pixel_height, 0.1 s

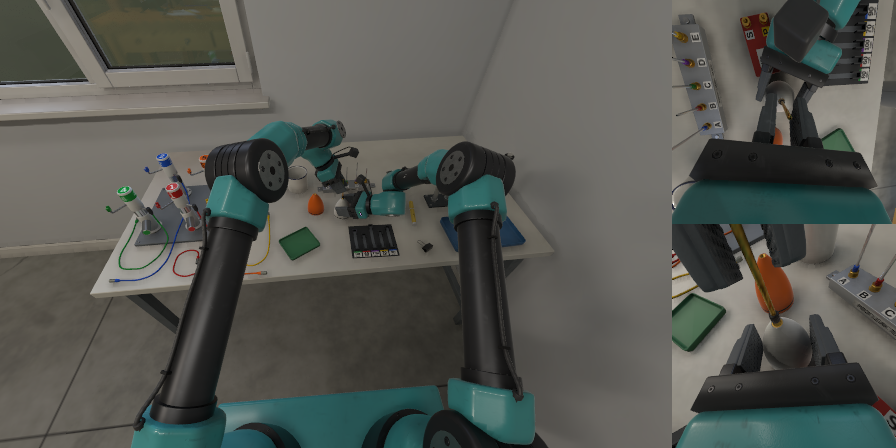R 26 691 702, -88 34 34, 36 0 93, 58. L 17 605 704, 50 86 -8, -14 0 -99, 20. Camera 739, 0 75 66, 100 0 0

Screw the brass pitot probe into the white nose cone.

R342204048500500500490 L341185138503498518500
